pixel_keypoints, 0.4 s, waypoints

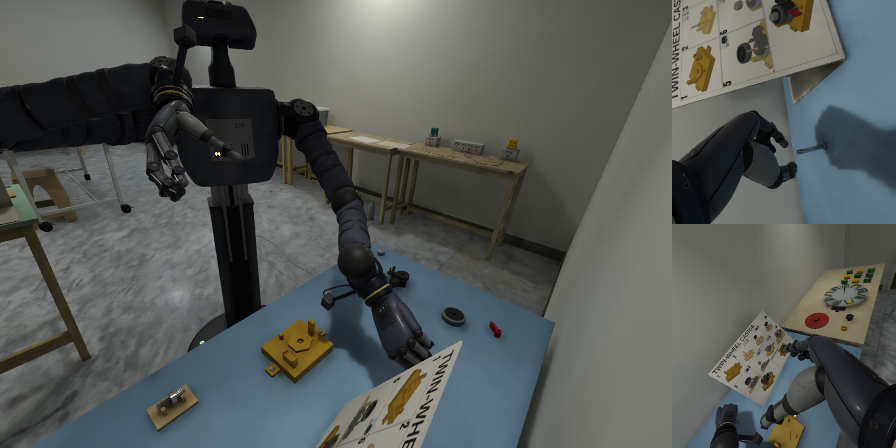R -191 -85 457, 73 68 4, -41 48 -78, 96, tips 15 -12 123, 21 106 124, 4 106 125, -13 107 122, -28 104 102. L 158 258 563, 69 66 30, 3 -44 90, 14, tips 15 -25 124, 16 -66 125, 6 -43 74, -10 -40 66, -22 -39 59. Base. Camera 549, 5 -90 -44

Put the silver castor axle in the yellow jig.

R315334500 L540666522579709515582726529t500494501i500506500m500500500r500500500l500500500 B500500500
